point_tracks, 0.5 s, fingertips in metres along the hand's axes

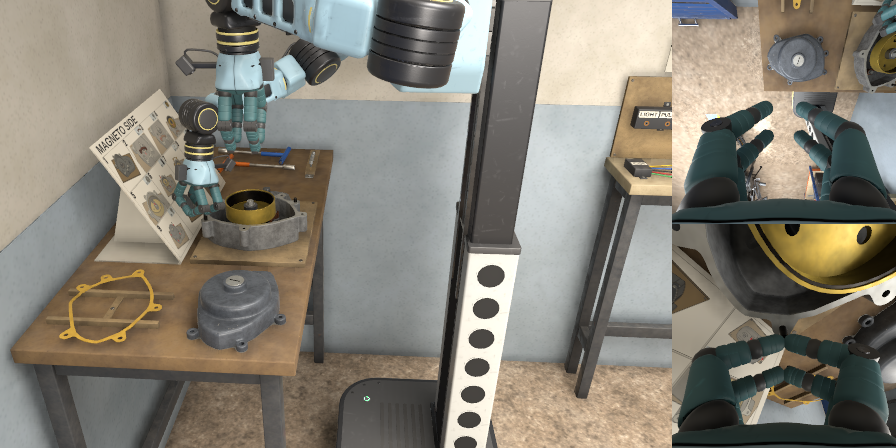R -300 -11 1274, -9 95 31, 73 27 -63, 0, tips 19 -7 109, 19 8 110, -19 6 109, -19 -7 109. L -139 -130 902, 0 88 48, 6 -47 88, 23, tips 18 20 131, 19 -19 131, -19 -20 131, -19 20 131. Base. Camera 1520, 0 -88 -47
0: (197.8, 163.5, 1.237)
1: (193.9, 216.5, 1.280)
2: (199.2, 219.0, 1.268)
3 thumb: (0.019, -0.007, 0.109)
4 index: (0.019, 0.008, 0.110)
5 middle: (-0.019, 0.006, 0.109)
6 ring: (-0.019, -0.007, 0.109)
10: (238.3, 58.9, 0.845)
11: (247.1, 133.4, 0.920)
12: (241.7, 143.2, 0.883)
13 thumb: (0.018, 0.020, 0.131)
14 index: (0.019, -0.019, 0.131)
15 middle: (-0.019, -0.020, 0.131)
16 ring: (-0.019, 0.020, 0.131)
base: (0.000, 0.000, 0.000)

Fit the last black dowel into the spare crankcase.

0: (198.1, 165.9, 1.241)
1: (194.2, 218.7, 1.284)
2: (199.6, 221.2, 1.271)
3 thumb: (0.019, -0.005, 0.108)
4 index: (0.019, 0.005, 0.108)
5 middle: (-0.019, 0.004, 0.108)
6 ring: (-0.019, -0.005, 0.107)
10: (238.4, 58.8, 0.845)
11: (247.2, 133.3, 0.921)
12: (241.8, 143.2, 0.883)
13 thumb: (0.018, 0.019, 0.131)
14 index: (0.019, -0.020, 0.131)
